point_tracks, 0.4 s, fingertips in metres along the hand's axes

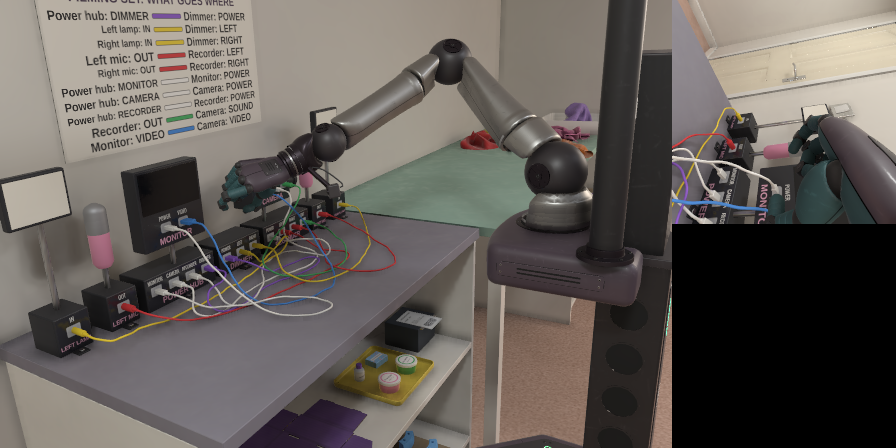R -206 -25 1161, -66 64 39, -53 -3 -85, 31, tips 16 15 107, 16 79 108, 7 44 75, -10 40 66, -22 39 59. Base. Camera 519, -5 -95 -30
0: (268.8, 169.8, 1.115)
1: (240.0, 211.2, 1.183)
2: (222.6, 209.8, 1.140)
3 thumb: (0.016, 0.015, 0.107)
4 index: (0.016, 0.079, 0.108)
5 middle: (0.007, 0.044, 0.075)
6 ring: (-0.010, 0.040, 0.066)
7 little: (-0.022, 0.039, 0.059)
base: (0.000, 0.000, 0.000)

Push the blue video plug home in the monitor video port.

0: (275.0, 167.9, 1.106)
1: (245.8, 209.8, 1.174)
2: (228.3, 208.5, 1.131)
6 ring: (-0.010, 0.041, 0.066)
